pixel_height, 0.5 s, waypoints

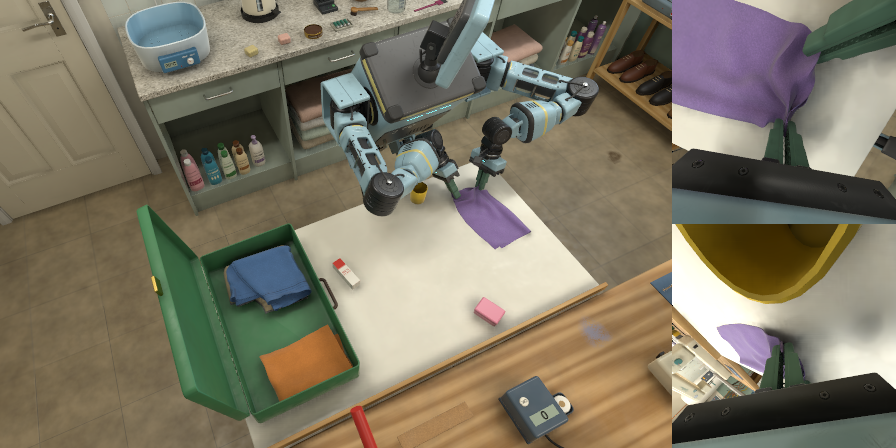R 370 1218 989, 49 76 -43, -25 59 76, 4. L 462 1225 1032, -8 96 -26, -56 17 81, 5. Base. Camera 1240, -2 81 58, 100 3 0

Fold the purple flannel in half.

R455193023500500500502 L480185014499500499495 B500500500
